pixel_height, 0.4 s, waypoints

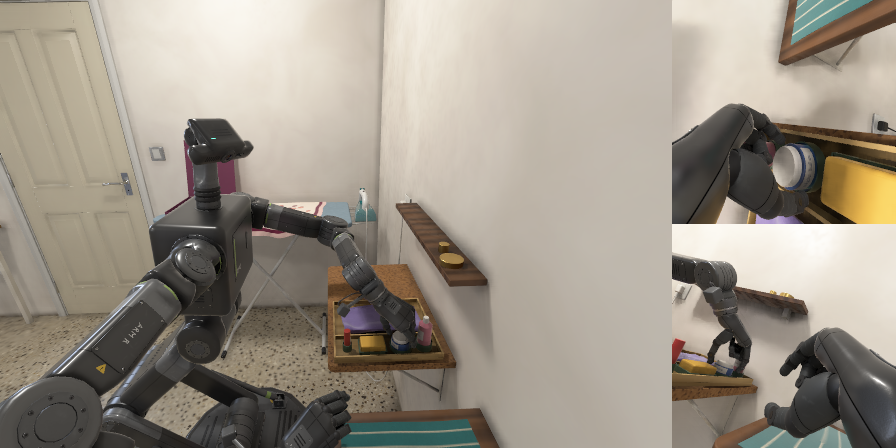R -7 565 424, 57 49 66, 49 -85 21, 21, tips 15 22 124, 15 72 125, 6 43 74, -10 40 66, -21 39 60. L 166 598 657, 25 94 25, -72 1 69, 40, tips 15 -9 125, 15 -84 125, 6 -43 74, -10 -40 65, -22 -39 59. Base. Camera 643, -1 36 93, 100 2 0

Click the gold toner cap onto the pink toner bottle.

R338408079500500500499t500499500i500500500m500500500r500500499l500500500 L404299172501500498488t500492500i500508500m500499499r500500501l501500501 B500500500
